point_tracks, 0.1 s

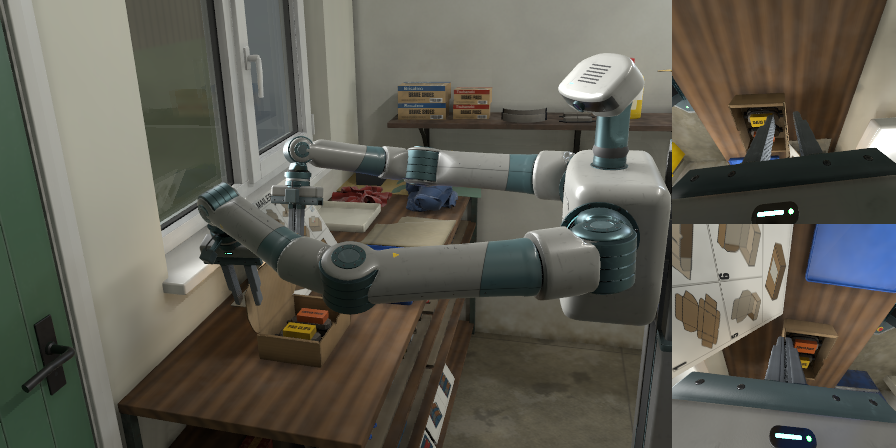R -106 67 1711, -4 100 5, 94 5 -34, 2. L -195 164 1457, 14 78 60, -97 -1 24, 35. Base. Camera 821, -6 -94 -34
0: (296.0, 202.7, 1.705)
1: (290.5, 248.4, 1.715)
2: (298.2, 248.9, 1.707)
10: (234.9, 256.2, 1.385)
11: (235.9, 296.4, 1.464)
12: (259.0, 297.4, 1.451)
base: (0.000, 0.000, 0.000)

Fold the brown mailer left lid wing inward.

0: (296.1, 202.6, 1.704)
1: (290.8, 248.4, 1.713)
2: (297.8, 248.9, 1.706)
10: (235.0, 256.2, 1.384)
11: (235.9, 296.5, 1.463)
12: (259.1, 297.4, 1.451)
